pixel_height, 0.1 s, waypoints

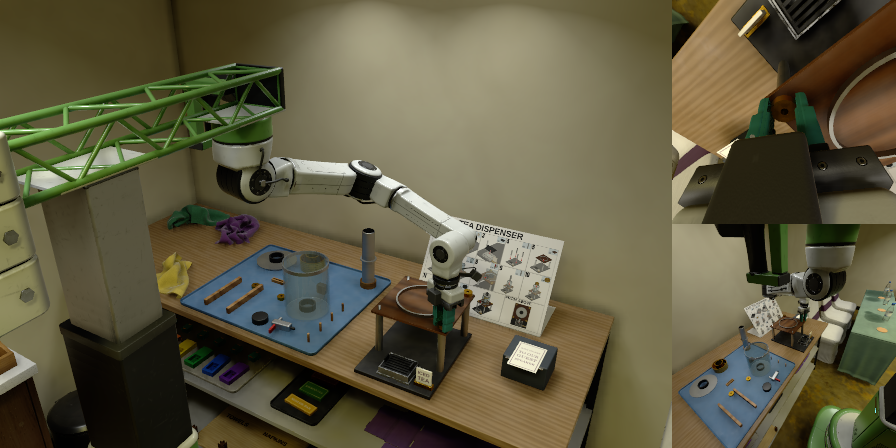R 270 903 1301, 0 100 0, -50 0 87, 27. Base. Camera 1073, -1 42 91, 100 2 0

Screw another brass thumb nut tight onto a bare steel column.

R442322171500532500473 B500500500
